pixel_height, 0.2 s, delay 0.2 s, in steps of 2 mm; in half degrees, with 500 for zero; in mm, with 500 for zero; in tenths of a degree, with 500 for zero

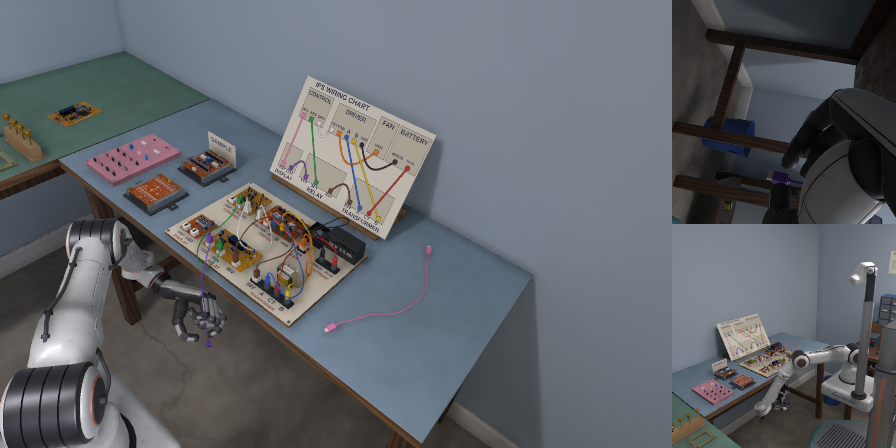R -250 1186 788, 33 48 -81, 94 -11 32, 8, tips 24 45 155, 25 88 156, 9 62 106, -14 57 94, -30 55 84. Base. Camera 1719, 7 66 74, 99 -11 0

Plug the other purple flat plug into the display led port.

R208346265501500497500t500500500i500499501m500500499r500500500l500500500 B500500500
